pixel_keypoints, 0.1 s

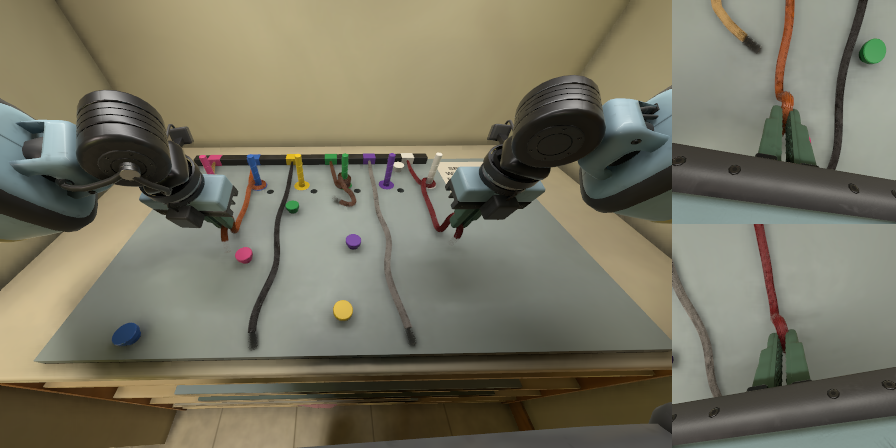R 235 -7 424, 0 49 87, 100 -1 0, 6. L -212 -5 423, 1 39 92, 100 3 -3, 6. Base. Head -3 47. Camera 1193, 0 -68 -73

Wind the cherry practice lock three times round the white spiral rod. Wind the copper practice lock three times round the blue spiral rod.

R669394570623462554634462554 L373406575409463557400462556 B500500500 E500499
